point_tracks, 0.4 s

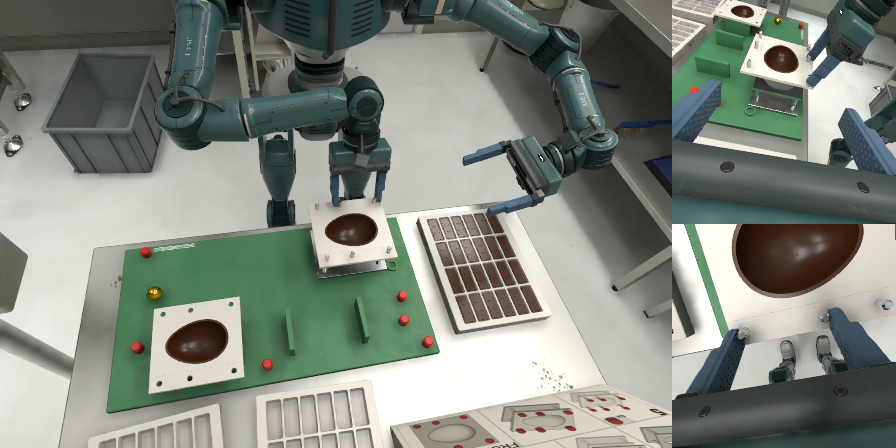R 43 -55 804, -2 76 64, -98 11 -16, 79. L 272 -75 732, -95 30 10, -20 -83 52, 110. Base. Camera 759, 6 -55 -83
0: (359.2, 144.0, 0.727)
1: (379.1, 193.9, 0.812)
2: (332.1, 198.8, 0.796)
10: (544.9, 162.7, 0.720)
11: (467.3, 157.0, 0.766)
12: (495.0, 210.9, 0.698)
base: (0.000, 0.000, 0.000)

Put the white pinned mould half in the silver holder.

0: (356.3, 154.1, 0.758)
1: (373.0, 201.7, 0.842)
2: (332.2, 205.6, 0.828)
10: (544.9, 162.6, 0.720)
11: (467.3, 156.9, 0.766)
12: (495.0, 210.8, 0.698)
